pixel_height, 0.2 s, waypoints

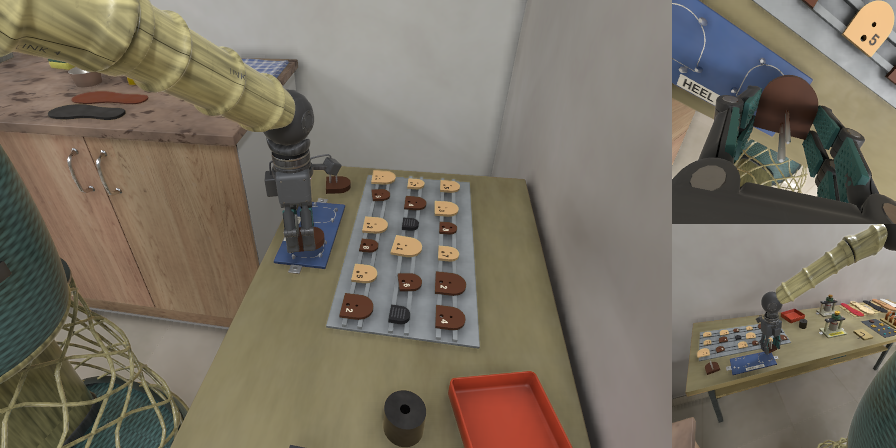R -87 521 656, 1 100 0, 8 0 -100, 57. Base. Camera 591, -2 61 79, 100 4 0

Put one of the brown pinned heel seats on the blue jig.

R302227067500517500496
